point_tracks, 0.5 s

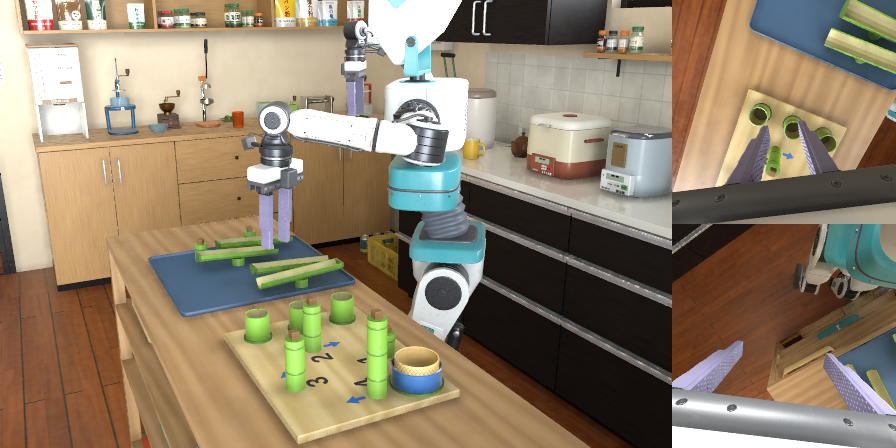R 65 -363 2159, 1 96 29, -23 29 -93, 128. L -128 32 1402, -3 95 32, 56 -25 79, 45. Base. Camera 656, -1 -96 -29
0: (354.6, 74.5, 2.124)
1: (359.1, 109.2, 2.228)
2: (350.1, 115.0, 2.091)
10: (274.8, 183.7, 1.364)
11: (284.2, 234.2, 1.428)
12: (264.7, 242.4, 1.377)
base: (0.000, 0.000, 0.000)

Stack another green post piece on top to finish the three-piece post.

0: (354.6, 74.5, 2.124)
1: (359.1, 109.1, 2.228)
2: (350.1, 115.0, 2.091)
10: (257.7, 177.7, 1.476)
11: (266.4, 224.5, 1.542)
12: (247.0, 231.6, 1.492)
